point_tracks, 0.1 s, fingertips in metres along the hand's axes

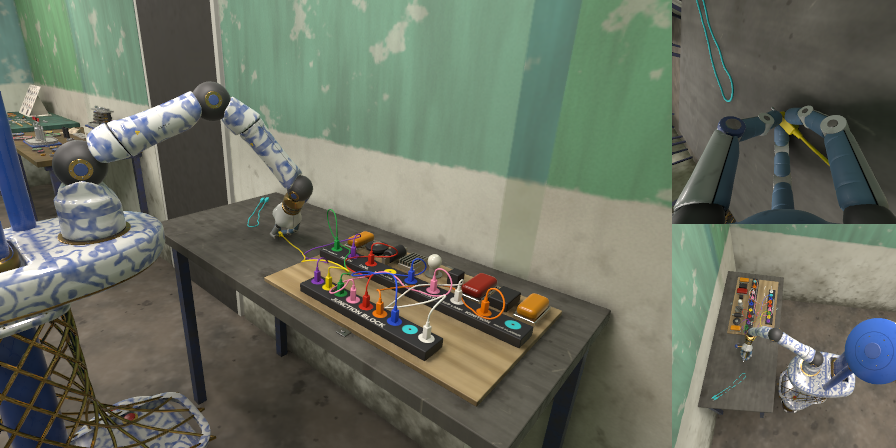R -186 26 1413, -33 51 80, 40 84 -37, 8, tips 0 -11 145, 12 3 145, -12 3 145. Base. Camera 558, 1 -93 -37
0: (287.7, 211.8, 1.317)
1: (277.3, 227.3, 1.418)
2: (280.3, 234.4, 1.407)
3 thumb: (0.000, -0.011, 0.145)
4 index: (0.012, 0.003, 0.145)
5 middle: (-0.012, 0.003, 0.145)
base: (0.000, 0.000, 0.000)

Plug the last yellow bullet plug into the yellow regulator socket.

0: (287.7, 212.0, 1.318)
1: (277.8, 228.7, 1.417)
2: (279.9, 233.8, 1.409)
3 thumb: (0.000, -0.002, 0.140)
4 index: (-0.001, -0.001, 0.138)
5 middle: (0.001, 0.000, 0.138)
